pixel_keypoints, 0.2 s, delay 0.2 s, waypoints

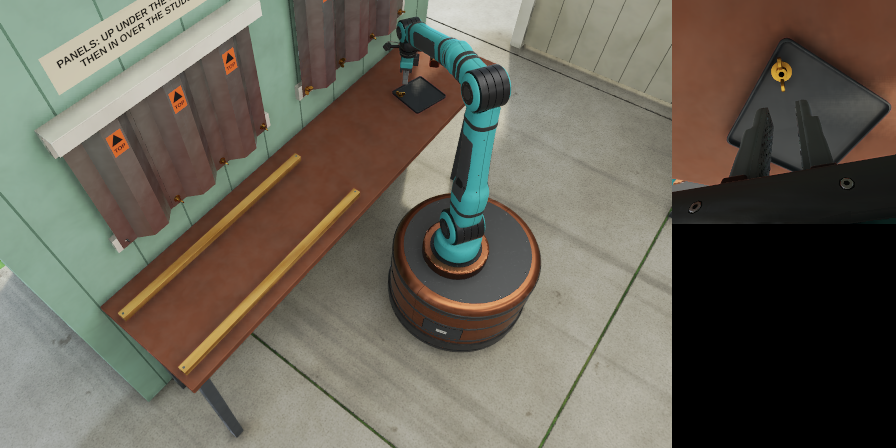R 278 -582 2151, 3 58 82, 16 -81 56, 21. Base. Camera 2289, -3 -57 -82

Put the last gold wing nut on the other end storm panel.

R570251508 B500500500
